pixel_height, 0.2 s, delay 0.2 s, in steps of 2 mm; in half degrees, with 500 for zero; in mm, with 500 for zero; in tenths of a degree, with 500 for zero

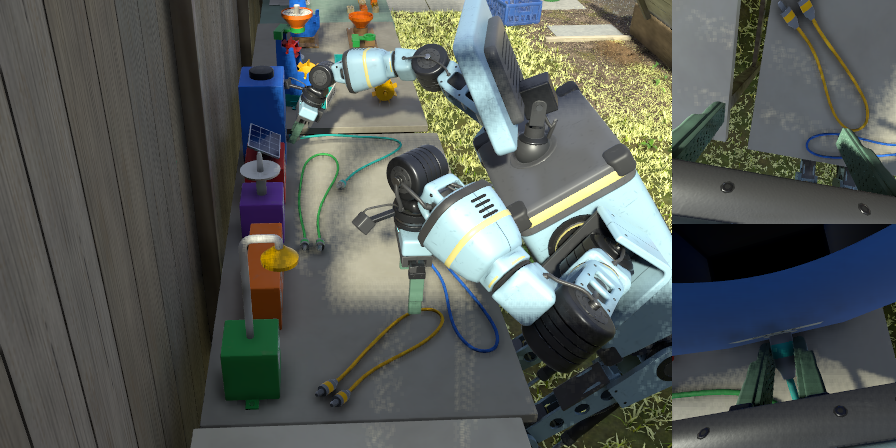R -127 949 1946, -44 90 0, -2 -1 100, 19. L 120 746 982, 0 100 0, -4 0 100, 110. Base. Camera 1802, 0 54 84, 100 0 0

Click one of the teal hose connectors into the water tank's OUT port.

R293135427499500498481 L407283527500500500500 B500500501
